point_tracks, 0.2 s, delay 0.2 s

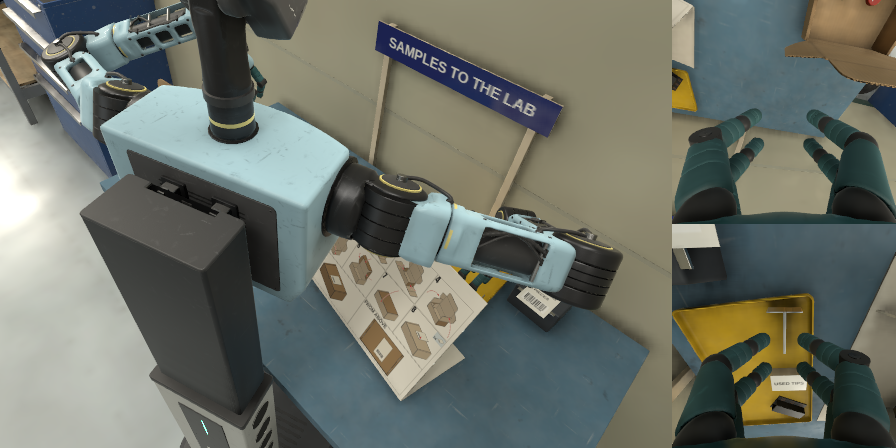R 341 134 1103, -13 61 78, -78 42 -46, 28, tips 19 -22 131, 19 22 131, -19 22 131, -19 -22 131. L -220 -313 1075, 7 48 88, -86 -42 30, 46, tips 18 31 131, 19 -31 131, -19 -31 131, -19 31 131. Base. Camera 956, 6 -68 -73
0: (493.7, 250.0, 1.009)
1: (479.9, 272.7, 1.114)
2: (467.5, 282.0, 1.092)
3: (0.019, -0.022, 0.131)
4: (0.019, 0.022, 0.131)
5: (-0.019, 0.022, 0.131)
6: (-0.019, -0.022, 0.131)
10: (229.3, 51.8, 0.970)
11: (232.2, 87.7, 1.085)
12: (254.2, 97.0, 1.065)
13: (0.018, 0.031, 0.131)
14: (0.019, -0.031, 0.131)
15: (-0.019, -0.031, 0.131)
16: (-0.019, 0.031, 0.131)
base: (0.000, 0.000, 0.000)

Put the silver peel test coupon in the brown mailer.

0: (492.0, 252.5, 1.017)
1: (478.4, 274.9, 1.122)
2: (466.2, 284.1, 1.100)
10: (229.3, 51.8, 0.970)
11: (232.2, 87.7, 1.085)
12: (254.1, 97.0, 1.065)
13: (0.018, 0.031, 0.132)
